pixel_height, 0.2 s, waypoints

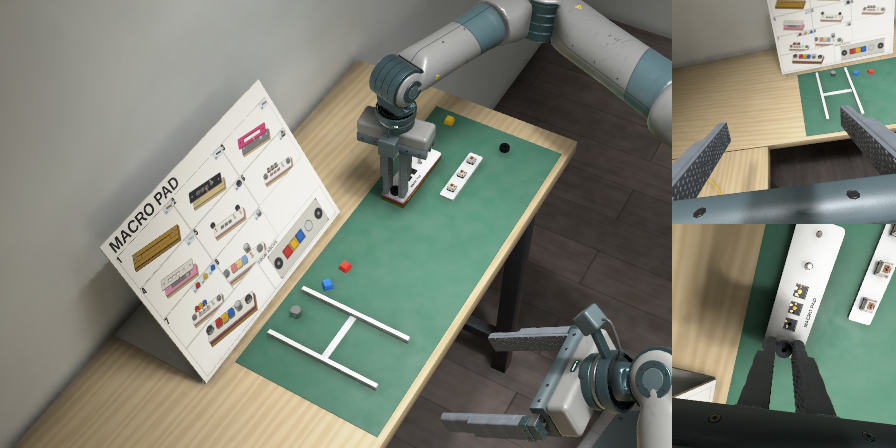R 52 1387 1251, 0 100 0, 91 0 -41, 19. L 131 1103 667, -72 58 37, 50 7 86, 128. Base. Camera 1423, -3 76 64, 100 4 0

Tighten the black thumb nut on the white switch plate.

R395186037500500500515 L477380320500500500500 B500500500
